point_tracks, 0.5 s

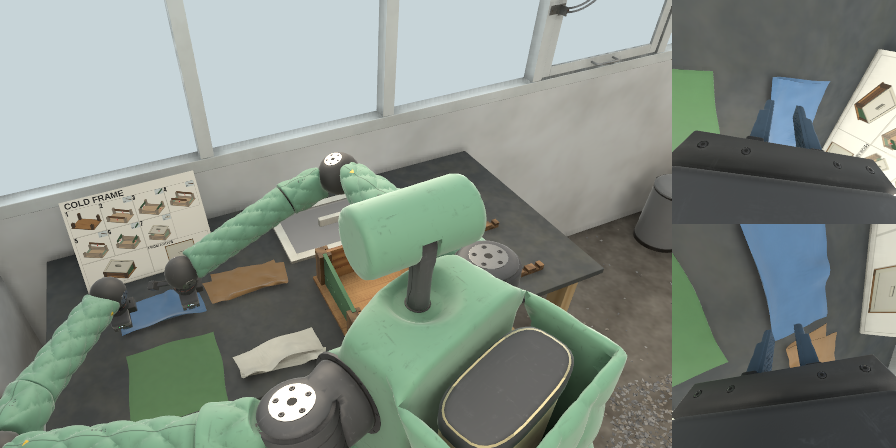R -437 228 1583, -13 48 87, -36 -84 41, 29. L -607 277 1531, -13 47 87, -36 -84 40, 28. Base. Camera 1235, -3 -77 -63
0: (184.4, 284.0, 1.479)
1: (191.0, 306.5, 1.573)
2: (187.0, 291.8, 1.593)
10: (115.6, 304.6, 1.426)
11: (123.6, 311.1, 1.541)
12: (126.9, 326.3, 1.521)
base: (0.000, 0.000, 0.000)

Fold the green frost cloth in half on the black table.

0: (180.2, 270.3, 1.483)
1: (189.0, 300.3, 1.560)
2: (185.4, 287.3, 1.589)
10: (111.7, 289.7, 1.432)
11: (121.9, 305.8, 1.538)
12: (124.4, 320.3, 1.508)
base: (0.000, 0.000, 0.001)
